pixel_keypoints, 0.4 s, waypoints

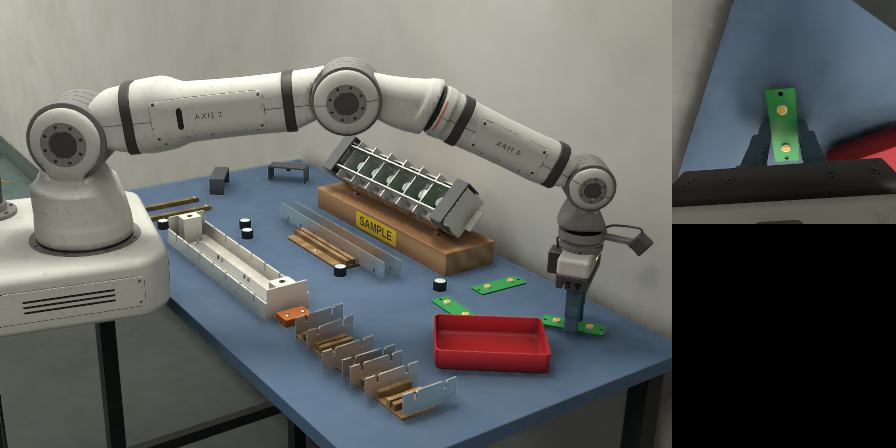R 367 147 1442, 0 93 36, -41 33 -85, 31. Base. Camera 670, 0 -93 -36

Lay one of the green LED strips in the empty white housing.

R746473483740579475738587493 B500500500
